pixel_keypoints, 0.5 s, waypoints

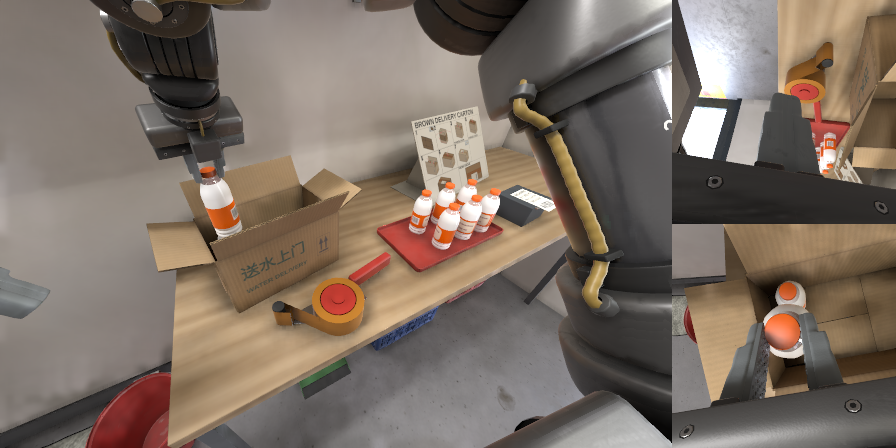R -216 -88 391, -30 44 85, 81 -36 47, 25. L -262 62 192, 48 60 64, -28 -58 76, 0. Base. Head -17 38. Camera 466, 0 -79 -61

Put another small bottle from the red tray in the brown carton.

R381438692384494662395489629 L060468511195595504176625504 B500500500
